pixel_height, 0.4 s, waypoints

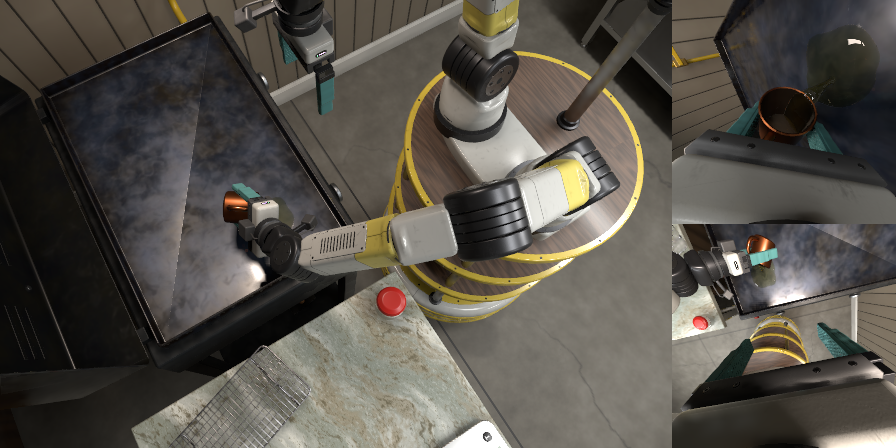R -54 719 525, 0 100 0, -51 0 86, 110. L -216 1004 411, -54 56 63, -7 71 -70, 69. Camera 1074, -1 94 34, 100 1 0

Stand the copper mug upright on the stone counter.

R306080355500500500500 L238204073488520534475
